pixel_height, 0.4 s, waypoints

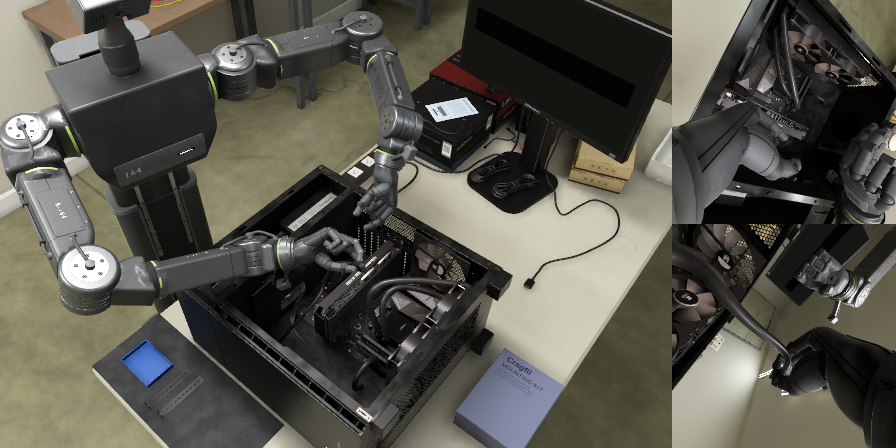R 15 830 673, 75 -7 -65, 63 -22 75, 5, tips 12 29 104, 20 47 105, 5 48 105, -9 36 47, -18 36 43. L 35 853 810, -72 32 -61, -45 -89 6, 18, tips 13 -18 104, 13 -61 105, 6 -37 62, -9 -34 55, -18 -33 50. Base. Camera 1169, -2 73 68, 100 2 0

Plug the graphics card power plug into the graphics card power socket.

R352267329539508505495t504516495i498491496m500495498r500499500l500500500 L361218315500500501500t500500500i500500500m500500500r500500499l501500499 B500500500
